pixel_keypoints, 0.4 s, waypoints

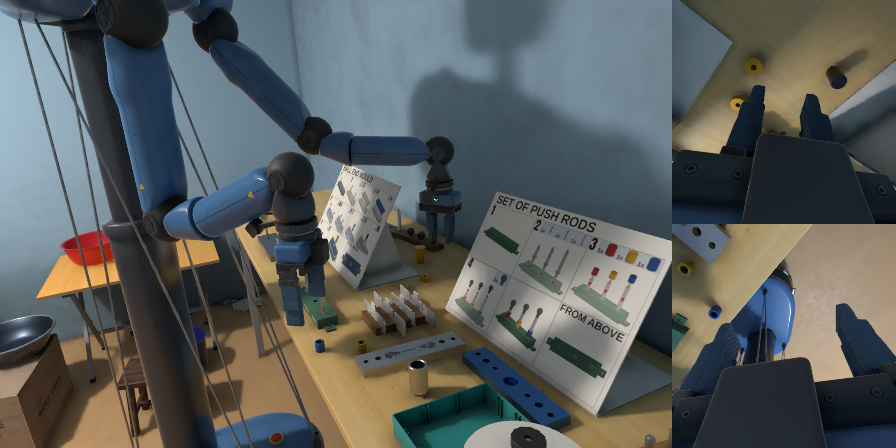R -50 136 825, 10 95 31, -30 32 -90, 94. L 273 34 1249, 9 95 31, 76 13 -63, 36. Base. Camera 573, -10 -95 -31

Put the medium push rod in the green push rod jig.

R462519500 L597431607607493606590490603 B500500500
